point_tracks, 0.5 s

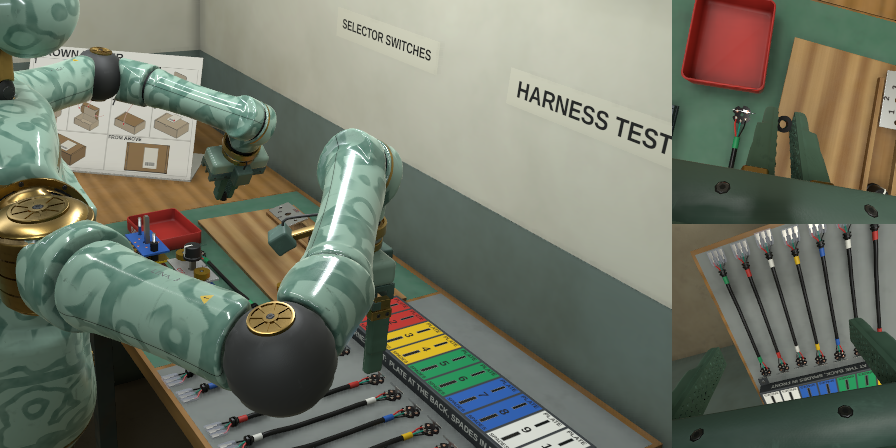R 12 131 997, -6 91 42, -48 -39 78, 110. L -218 -63 1640, -32 56 76, 86 -17 49, 12. Base. Camera 764, 6 -91 -41
0: (352.7, 243.0, 0.947)
1: (373.8, 363.0, 0.946)
2: (319.4, 308.3, 1.047)
10: (237.4, 151.6, 1.548)
11: (230.4, 189.3, 1.648)
12: (215.1, 191.7, 1.632)
base: (0.000, 0.000, 0.000)

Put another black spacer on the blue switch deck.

0: (352.9, 243.2, 0.947)
1: (374.0, 363.3, 0.946)
2: (319.6, 308.5, 1.047)
10: (215.5, 137.9, 1.522)
11: (187.6, 181.6, 1.593)
12: (180.4, 186.7, 1.568)
